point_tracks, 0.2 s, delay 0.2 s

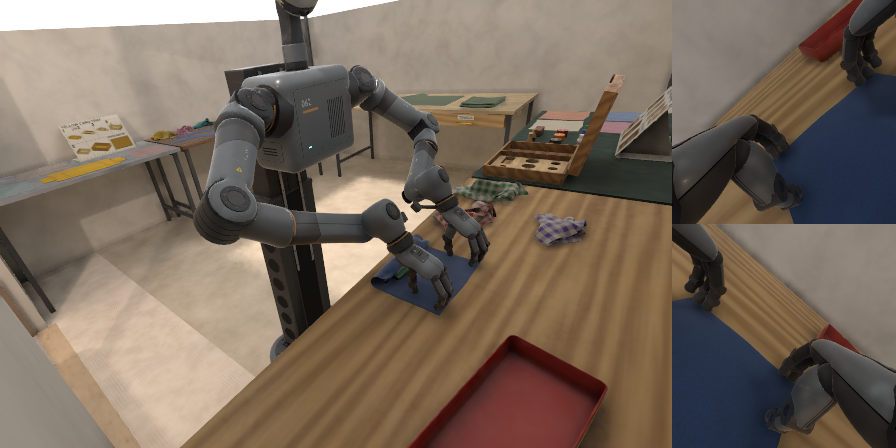R 224 167 810, 13 88 47, 80 19 -57, 51, tips 17 13 124, 27 80 125, 6 80 125, -16 81 121. L 349 88 930, 11 88 46, -68 -27 68, 51, tips 17 -13 124, 27 -81 125, 6 -81 125, -16 -81 121. Base. Camera 1379, -11 -88 -47
0: (427.5, 250.5, 0.754)
1: (413.7, 287.5, 0.831)
2: (441.6, 296.6, 0.790)
3: (0.017, 0.013, 0.124)
4: (0.027, 0.080, 0.125)
5: (0.006, 0.080, 0.125)
6: (-0.016, 0.081, 0.121)
10: (463.3, 216.1, 0.876)
11: (448.9, 250.5, 0.955)
12: (472.9, 259.0, 0.906)
13: (0.017, -0.013, 0.124)
14: (0.027, -0.081, 0.125)
15: (0.006, -0.081, 0.125)
16: (-0.016, -0.081, 0.121)
base: (0.000, 0.000, 0.000)

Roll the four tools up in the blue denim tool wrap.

0: (427.4, 254.5, 0.759)
1: (413.7, 290.9, 0.835)
2: (441.5, 300.1, 0.795)
10: (463.0, 219.8, 0.880)
11: (448.7, 253.7, 0.959)
12: (472.5, 262.3, 0.911)
15: (0.006, -0.080, 0.125)
